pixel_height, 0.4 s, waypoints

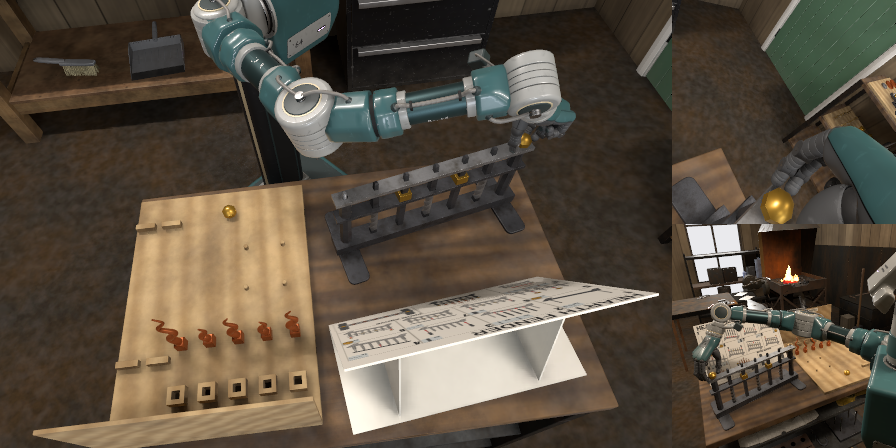R 321 627 566, -1 100 0, 77 1 64, 35, tips 15 22 124, 24 72 126, 6 72 126, -10 41 65, -22 39 59. Base. Camera 823, -3 85 53, 100 4 0

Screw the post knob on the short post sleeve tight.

R523138195500443500500i500500500m500500500r500500500l500500500
